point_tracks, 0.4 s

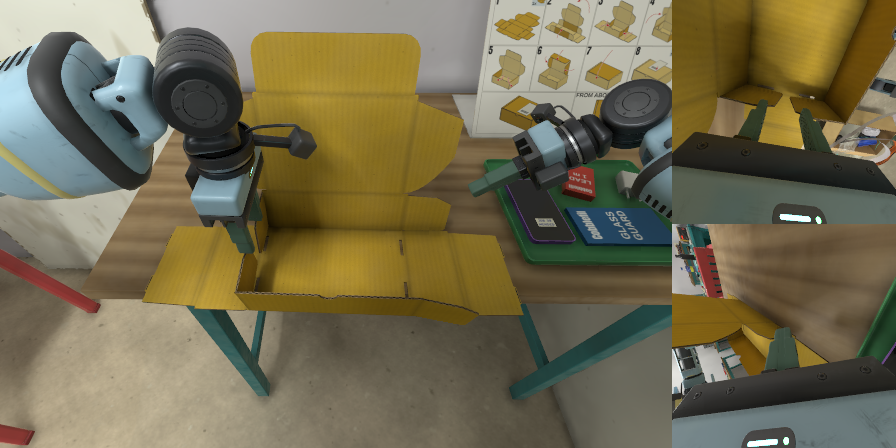R 233 -59 526, -78 41 47, 60 29 75, 0. L -119 7 443, 0 62 78, -4 78 -62, 46. Base. Head 0 50. Camera 1251, 0 -64 -77
0: (558.0, 149.0, 0.469)
1: (475.3, 184.7, 0.518)
2: (478.6, 189.2, 0.533)
10: (225.4, 160.7, 0.349)
11: (243.7, 247.5, 0.423)
12: (253.6, 209.8, 0.464)
base: (0.000, 0.000, 0.000)
head: (-0.001, 0.873)

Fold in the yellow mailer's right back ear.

0: (557.7, 148.8, 0.470)
1: (475.1, 184.5, 0.519)
2: (478.4, 189.0, 0.534)
10: (235.2, 169.6, 0.366)
11: (250.3, 253.8, 0.435)
12: (258.8, 220.2, 0.476)
head: (-0.002, 0.873)
